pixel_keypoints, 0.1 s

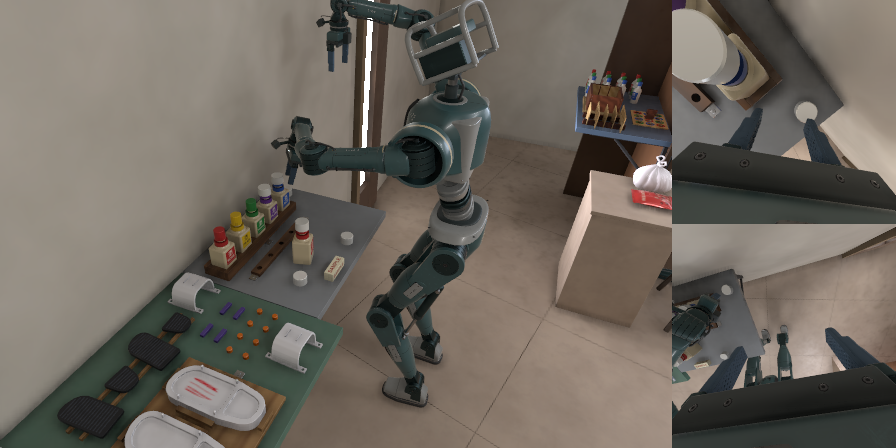R 9 -599 1738, -1 81 58, 42 -52 74, 110. L -175 -178 1759, -25 82 52, -23 -57 79, 59. Base. Camera 985, 1 -81 -58

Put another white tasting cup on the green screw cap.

R502209500 L458393526450426525453441526 B500500500
